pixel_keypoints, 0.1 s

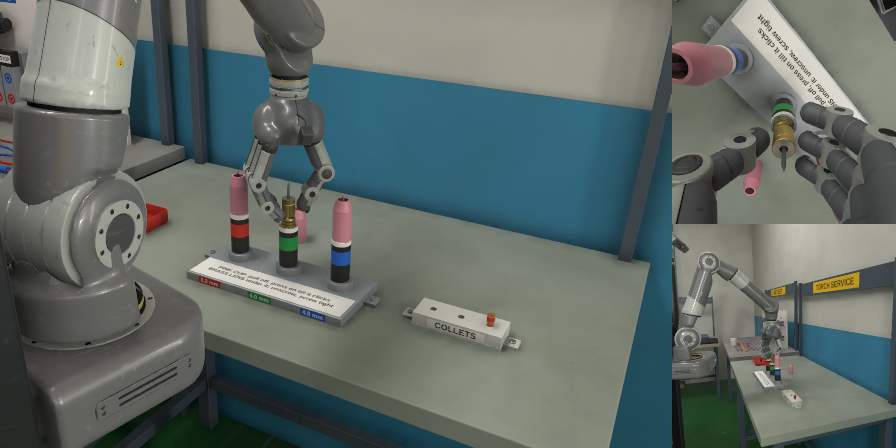R -78 -39 1102, -3 91 41, -96 9 -27, 27, tips 0 -26 176, 30 24 178, 0 24 178, -30 24 178. Camera 570, 3 -91 -41

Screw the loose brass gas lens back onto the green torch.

R452358500463463498442465501t500507500i500493500m500492500r500495500
